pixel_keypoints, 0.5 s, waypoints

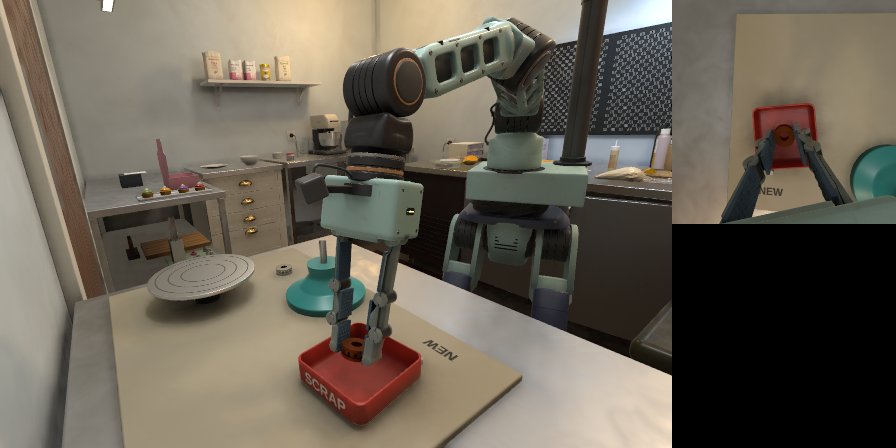R 24 131 396, -10 99 10, -79 -14 60, 32. Camera 306, -5 -96 -28

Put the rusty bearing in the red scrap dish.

R533552517537711523508691504
